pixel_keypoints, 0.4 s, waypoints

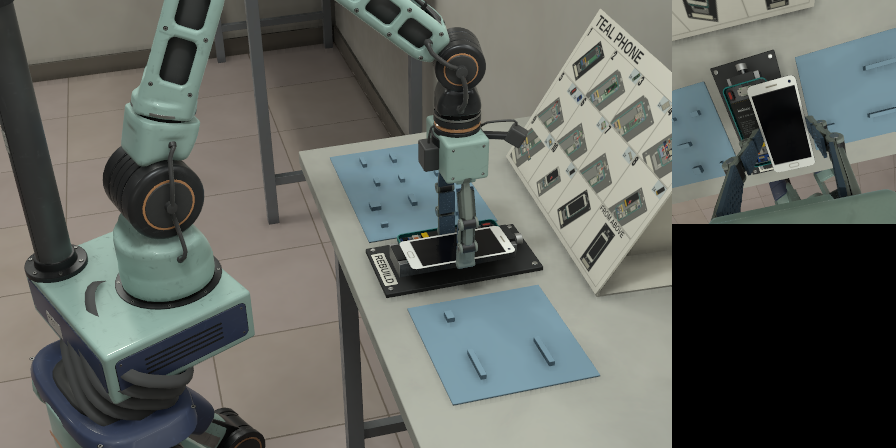R 174 21 1412, 6 84 54, 22 52 -83, 74. Base. Camera 862, -5 -84 -54

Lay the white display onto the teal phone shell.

R616413507606495506625545509 B500500500
